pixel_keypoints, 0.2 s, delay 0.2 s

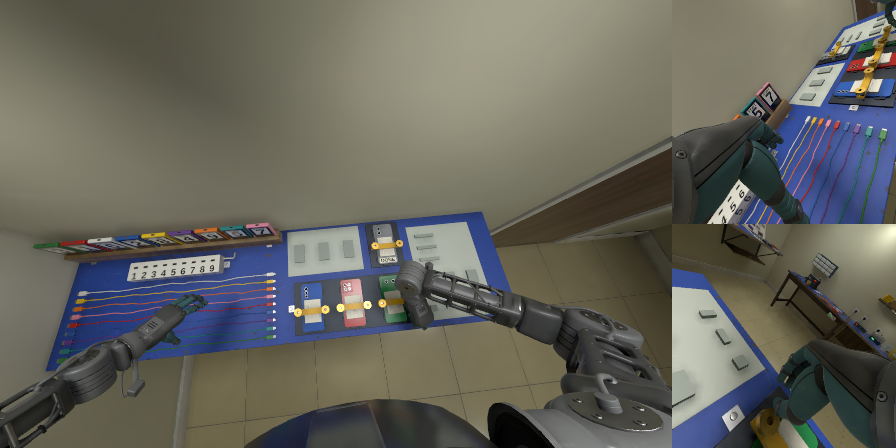R 268 299 765, 0 38 93, 49 81 -32, 23, tips 16 33 122, 24 71 125, 6 71 126, -10 40 66. L -423 283 651, 0 37 93, -44 84 -33, 96, tips 15 12 123, 21 -106 124, 4 -106 125, -13 -107 122. Base. Head -9 69. Camera 865, 0 -36 -93

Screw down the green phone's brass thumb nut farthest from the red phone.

R585620508568611509578634505t497487502i500501501m500500500r500500500 L324646500 B500500500 E499500
